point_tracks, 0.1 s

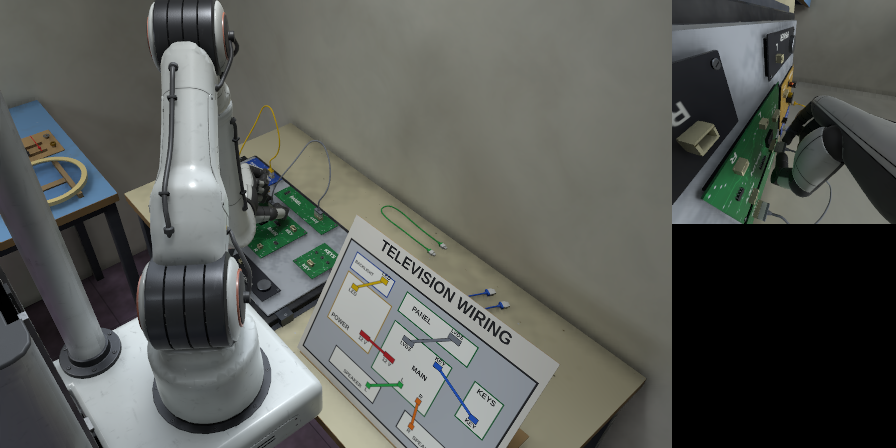R -142 -53 1412, 62 -1 78, -66 -54 52, 8, tips 24 45 154, 25 85 157, 9 64 89, -14 62 79, -31 60 72. Base. Camera 967, 0 -74 -67
0: (237.2, 199.5, 1.318)
1: (278.9, 203.6, 1.405)
2: (271.6, 197.4, 1.420)
3: (0.024, 0.045, 0.154)
4: (0.025, 0.085, 0.157)
5: (0.009, 0.064, 0.089)
6: (-0.014, 0.062, 0.079)
7: (-0.031, 0.060, 0.072)
base: (0.000, 0.000, 0.000)

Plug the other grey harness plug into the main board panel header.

0: (237.0, 200.1, 1.319)
1: (277.8, 203.4, 1.408)
2: (272.6, 199.0, 1.418)
3: (0.025, 0.053, 0.151)
4: (0.027, 0.077, 0.154)
5: (0.009, 0.064, 0.088)
6: (-0.015, 0.061, 0.079)
7: (-0.031, 0.060, 0.071)
